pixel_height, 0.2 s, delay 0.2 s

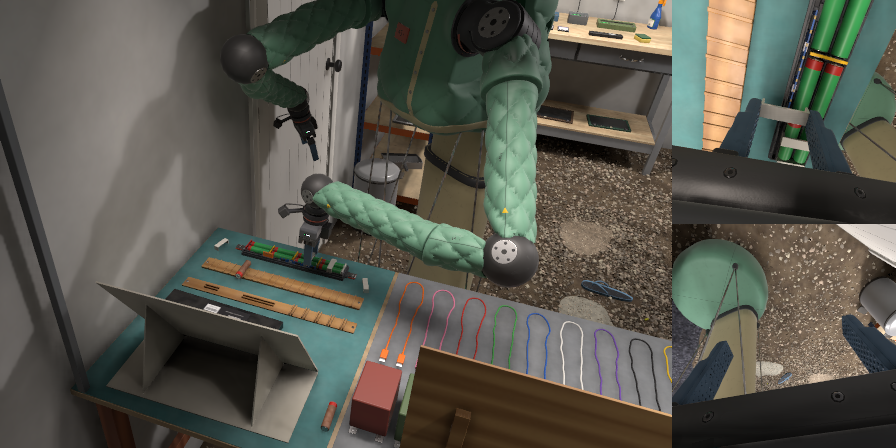R -42 918 1802, 24 96 15, -37 -6 93, 110. L -15 941 1212, -6 100 1, 30 1 96, 45. Base. Camera 1004, 3 57 82, 100 -6 0

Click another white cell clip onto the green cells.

R309148086 L307248055500502500490 B500500500
